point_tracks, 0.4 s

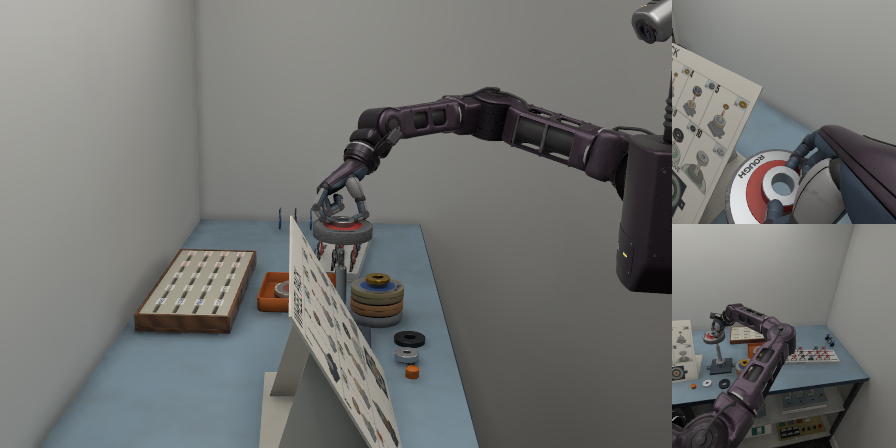R 11 2 1404, 12 97 -20, -96 6 -29, 20, tips 14 17 91, 14 60 92, 5 38 52, -8 36 47, -18 35 43. Base. Camera 1492, 2 -96 -26
0: (332.7, 155.4, 1.428)
1: (352.9, 223.3, 1.410)
2: (330.3, 224.8, 1.399)
3: (0.014, 0.017, 0.091)
4: (0.014, 0.060, 0.092)
5: (0.005, 0.038, 0.052)
6: (-0.008, 0.036, 0.047)
7: (-0.018, 0.035, 0.043)
base: (0.000, 0.000, 0.000)

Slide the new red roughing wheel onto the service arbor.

0: (332.9, 162.4, 1.439)
1: (348.4, 230.2, 1.418)
2: (334.6, 231.1, 1.411)
3: (0.015, 0.031, 0.086)
4: (0.016, 0.046, 0.085)
6: (-0.008, 0.035, 0.048)
